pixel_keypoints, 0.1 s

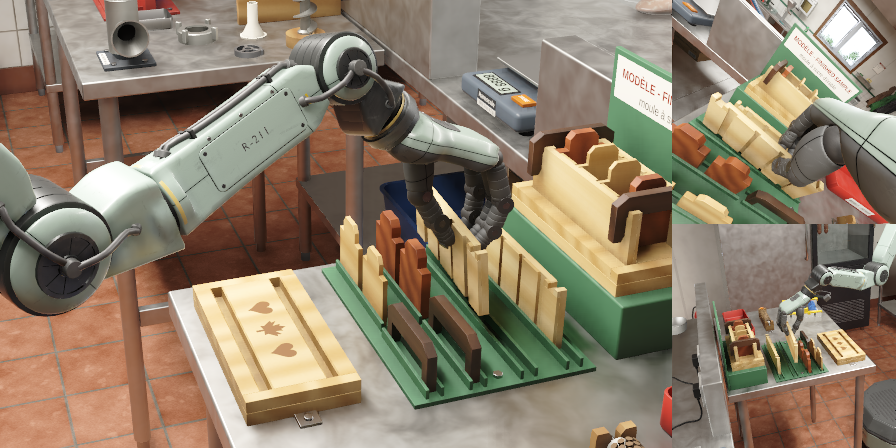R 136 7 1257, 14 88 45, 92 -29 26, 6, tips 21 44 148, 27 70 150, 5 68 150, -16 66 145. Base. Camera 694, 0 -89 -45

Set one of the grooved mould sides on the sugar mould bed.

R626321493616476491632471490t502528488i499482493m500493497r500497499
